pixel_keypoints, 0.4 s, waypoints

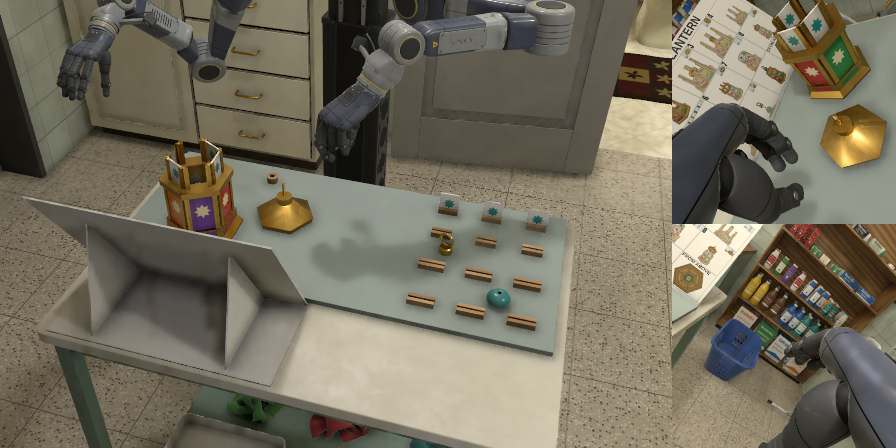R -535 -287 1643, -11 96 24, -23 21 -95, 96, tips 15 -12 123, 21 106 124, 4 106 125, -13 107 122, -28 104 102. L 2 -140 1432, -4 79 61, 88 -26 40, 18, tips 15 -30 125, 23 -63 126, 6 -64 126, -10 -40 66, -21 -39 60. Base. Camera 1813, 1 -78 -63

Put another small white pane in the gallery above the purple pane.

R259221500 L573329530574402533562417525t500500500i500500500m500500500r500500500l500500500 B500500500
